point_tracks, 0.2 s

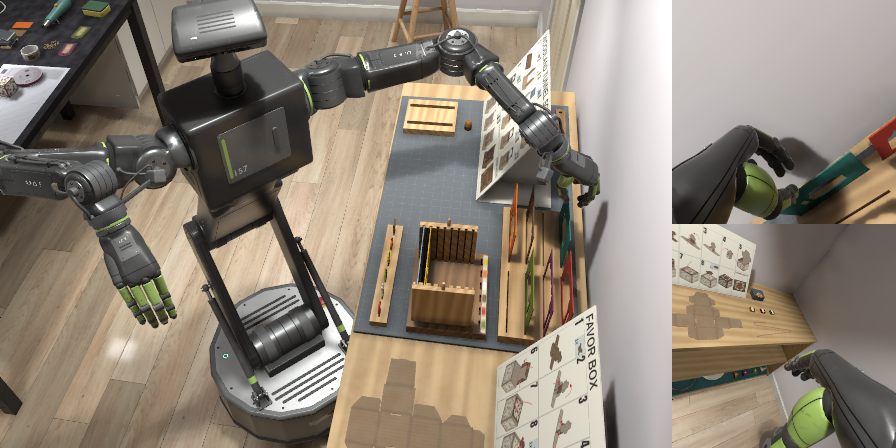R -319 120 1205, 7 67 74, 54 60 -59, 96, tips 15 -12 123, 21 106 124, 4 106 125, -13 107 122, -28 104 102. L 543 -57 1556, 10 60 79, -97 -11 20, 16, tips 15 -31 124, 24 -62 125, 6 -62 125, -10 -40 66, -21 -39 60. Base. Camera 1332, -7 -67 -74
0: (135.2, 247.5, 1.116)
1: (142.5, 270.2, 1.239)
2: (167.6, 313.4, 1.170)
3: (0.015, -0.012, 0.123)
4: (0.021, 0.106, 0.124)
5: (0.004, 0.106, 0.125)
6: (-0.013, 0.107, 0.122)
7: (-0.028, 0.104, 0.102)
10: (583.0, 162.8, 1.461)
11: (564.7, 197.3, 1.560)
12: (581.2, 199.0, 1.553)
13: (0.015, -0.031, 0.124)
14: (0.024, -0.062, 0.125)
15: (0.006, -0.062, 0.125)
16: (-0.010, -0.040, 0.066)
17: (-0.021, -0.039, 0.060)
base: (0.000, 0.000, 0.000)

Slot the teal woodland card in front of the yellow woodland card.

0: (135.2, 247.5, 1.116)
1: (142.4, 270.2, 1.239)
2: (167.6, 313.3, 1.171)
10: (581.6, 167.7, 1.473)
11: (563.8, 201.7, 1.572)
12: (580.0, 203.1, 1.565)
16: (-0.010, -0.040, 0.065)
